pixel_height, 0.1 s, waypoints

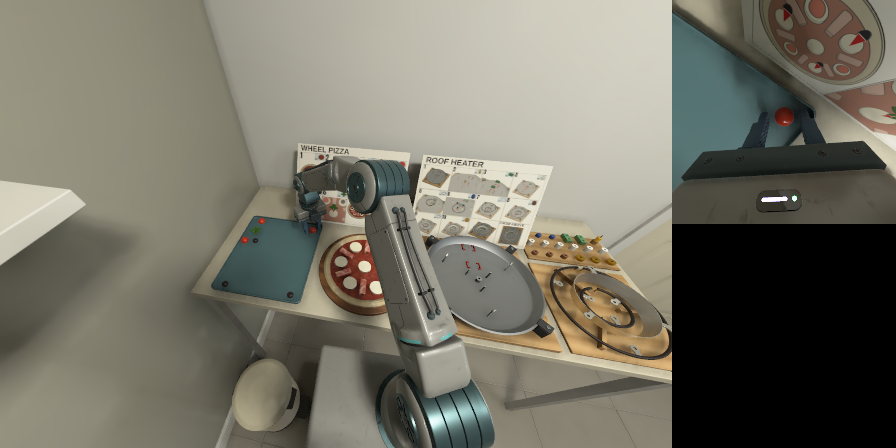R -94 656 600, 0 100 -1, 87 0 49, 43. Base. Head 8 46. Camera 672, 0 72 69, 100 0 0

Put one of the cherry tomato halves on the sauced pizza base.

R311228017500500500481 B500500500 E502499
